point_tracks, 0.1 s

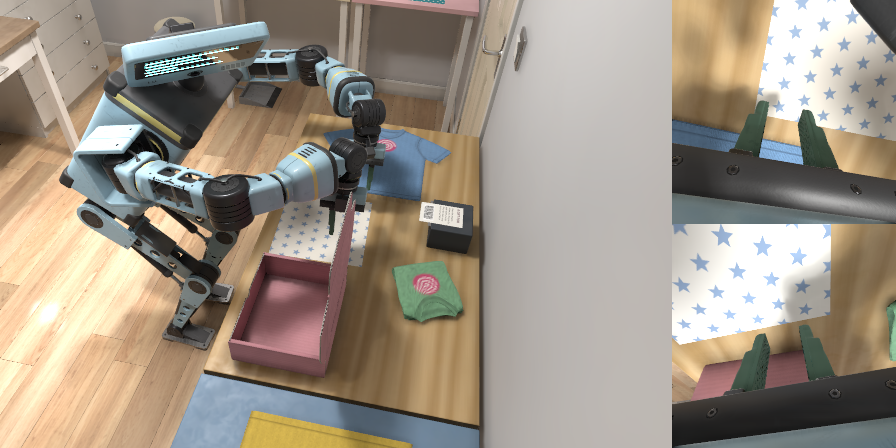R 11 17 1318, -8 86 50, 99 13 -7, 33. L 70 -111 1438, -7 85 52, -99 -14 9, 33. Base. Camera 1813, 4 -70 -71
0: (343.4, 187.7, 1.258)
1: (329.2, 228.2, 1.320)
2: (349.4, 230.9, 1.316)
10: (364.1, 143.5, 1.376)
11: (350.5, 182.1, 1.440)
12: (369.2, 184.6, 1.435)
base: (0.000, 0.000, 0.000)

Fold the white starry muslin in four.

0: (352.7, 194.0, 1.272)
1: (338.3, 234.5, 1.331)
2: (358.4, 237.1, 1.327)
